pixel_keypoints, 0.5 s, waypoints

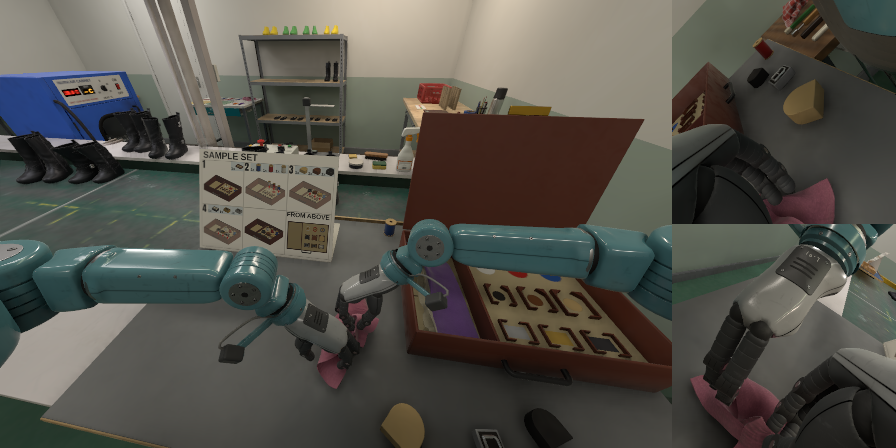R 43 202 454, -3 90 43, -99 -9 11, 1, tips 15 41 123, 21 58 124, 4 57 125. L -19 248 415, 0 79 61, -99 -9 12, 43, tips 15 -18 124, 21 -76 125, 4 -76 125. Base. Head 0 37. Camera 490, 0 -80 -60

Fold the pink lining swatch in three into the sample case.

R525576500523648501516647499t501509497i500493497m500496498 L488659529472697532507707527t500501500i500500500m500500500 E500500
